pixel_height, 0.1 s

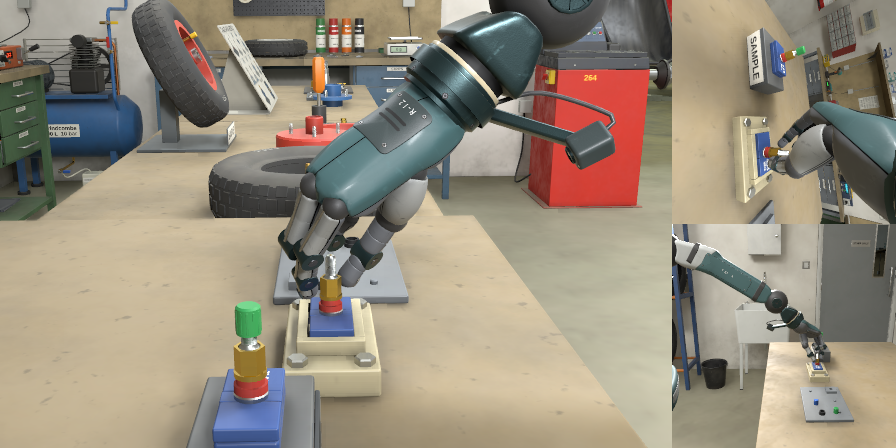R -5 176 506, -28 89 36, -79 0 -61, 9, tips 15 30 124, 15 64 126, 6 43 74. Camera 240, 0 26 96, 100 1 0

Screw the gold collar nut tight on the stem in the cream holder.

R330276064501499500499t500503500i500496500m500500500
